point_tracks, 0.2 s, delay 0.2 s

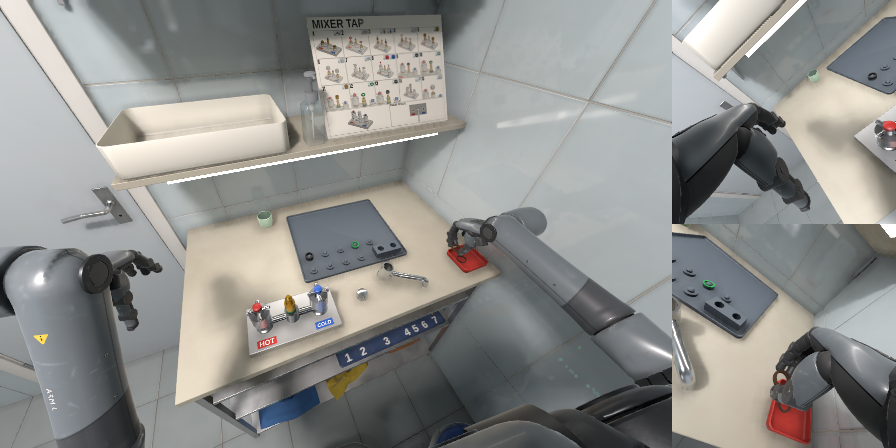R 379 71 766, -3 72 70, -28 -67 68, 20, tips 17 26 123, 25 62 125, 6 63 124, -14 43 56. L -368 131 461, 0 73 68, 26 65 -71, 96, tips 17 13 122, 29 -106 123, 6 -107 125, -18 -107 121. Base. Camera 681, 0 -73 -68
0: (471.4, 217.6, 0.683)
1: (459.6, 250.3, 0.753)
2: (451.6, 240.8, 0.780)
3: (0.017, 0.026, 0.123)
4: (0.025, 0.062, 0.125)
5: (0.006, 0.063, 0.124)
6: (-0.014, 0.043, 0.056)
10: (98.5, 250.5, 0.379)
11: (130.4, 321.0, 0.420)
12: (149.0, 268.1, 0.502)
13: (0.017, 0.013, 0.122)
14: (0.029, -0.106, 0.123)
15: (0.006, -0.107, 0.125)
16: (-0.018, -0.107, 0.121)
base: (0.000, 0.000, 0.000)

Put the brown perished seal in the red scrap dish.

0: (486.9, 222.2, 0.733)
1: (473.0, 250.6, 0.808)
2: (468.1, 244.8, 0.826)
3: (0.020, 0.049, 0.116)
4: (0.024, 0.049, 0.120)
5: (0.006, 0.054, 0.120)
6: (-0.013, 0.042, 0.057)
10: (98.6, 250.6, 0.380)
11: (130.4, 321.1, 0.420)
12: (149.0, 268.3, 0.502)
